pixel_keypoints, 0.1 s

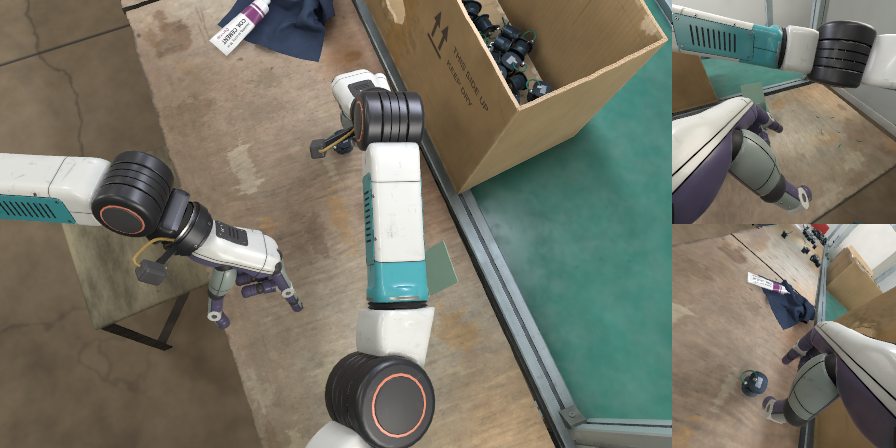R 21 -156 924, 1 30 95, -28 -92 29, 29, tips 15 15 122, 15 80 123, 6 36 87, -9 31 78, -18 32 70. L -96 111 765, 9 81 58, -97 19 -12, 50, tips 15 0 122, 16 -94 121, 6 -36 86, -9 -31 78, -18 -32 70. Camera 914, -1 -30 -95

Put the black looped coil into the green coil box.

R512283502516364502507323502t500500500i500500500m500500500r500500500l501500500 L407517499399637500449621499t500500500i500500500m500500500r500501499l501500500
